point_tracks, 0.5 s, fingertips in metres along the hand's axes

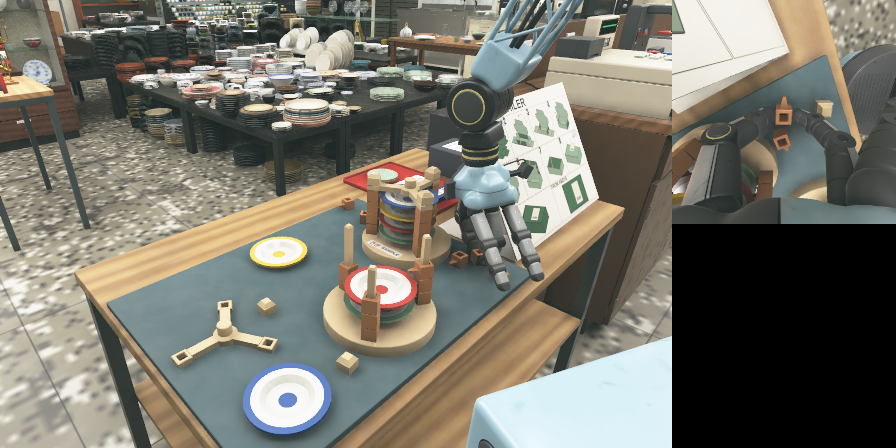R 268 49 845, 14 88 45, 24 41 -88, 19, tips 0 -22 176, 30 125 157, 0 19 178, -30 124 157. Camera 480, 0 -88 -47
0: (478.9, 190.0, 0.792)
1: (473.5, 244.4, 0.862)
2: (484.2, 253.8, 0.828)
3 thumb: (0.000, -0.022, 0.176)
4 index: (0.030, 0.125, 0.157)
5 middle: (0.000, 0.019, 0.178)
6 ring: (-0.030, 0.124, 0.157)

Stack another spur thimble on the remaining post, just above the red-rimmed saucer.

0: (480.9, 170.4, 0.774)
1: (477.6, 229.5, 0.837)
2: (483.7, 234.5, 0.818)
3 thumb: (0.000, -0.007, 0.170)
4 index: (0.030, 0.109, 0.168)
5 middle: (0.000, -0.002, 0.169)
6 ring: (-0.030, 0.108, 0.169)
